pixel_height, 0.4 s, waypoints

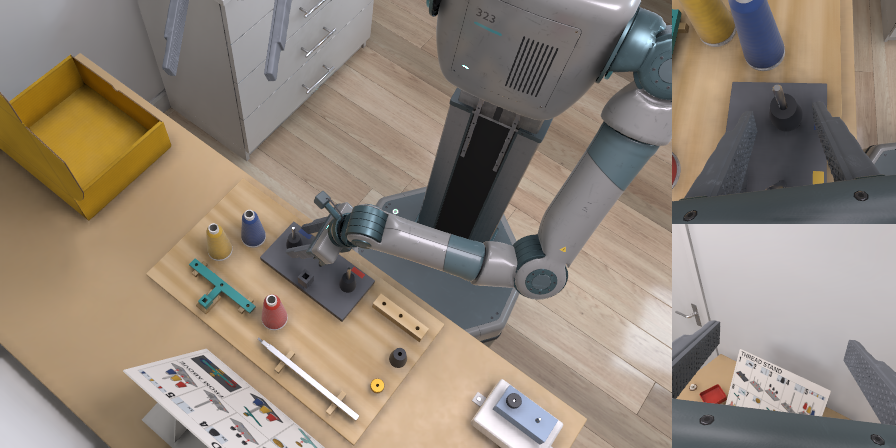R -137 682 589, -11 29 -95, -98 13 15, 128. L -48 1334 654, -52 81 27, 47 1 88, 58. Camera 1403, 2 89 46, 100 -2 0

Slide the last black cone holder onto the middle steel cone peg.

R220066721500500500500 L351266159501476499500
